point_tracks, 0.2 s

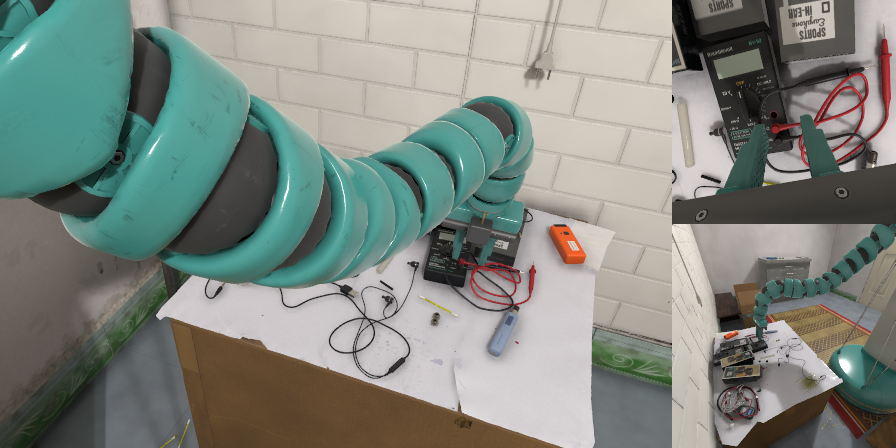R 222 49 911, -2 66 75, 95 24 -19, 32. Camera 627, 2 -81 -59
0: (485.0, 202.7, 0.821)
1: (453.3, 248.7, 0.916)
2: (484.8, 256.6, 0.906)

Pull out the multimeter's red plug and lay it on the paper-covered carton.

0: (484.7, 206.6, 0.826)
1: (452.7, 251.6, 0.921)
2: (483.9, 259.6, 0.911)
